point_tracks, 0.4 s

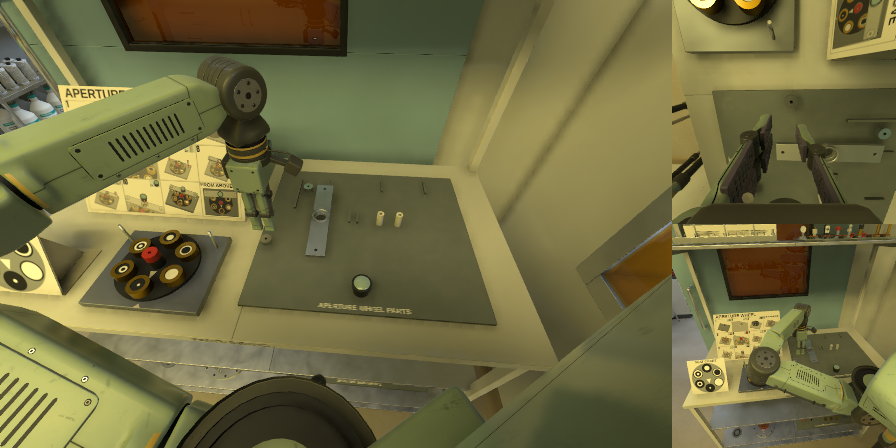R -141 -18 549, -1 68 74, 10 -73 67, 30. Base. Camera 1310, 0 -67 -74
0: (251.9, 164.7, 0.461)
1: (261.5, 223.4, 0.533)
2: (268.2, 205.7, 0.566)
base: (0.000, 0.000, 0.000)

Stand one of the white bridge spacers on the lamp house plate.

0: (309.1, 162.1, 0.485)
1: (312.8, 218.6, 0.557)
2: (313.3, 201.8, 0.591)
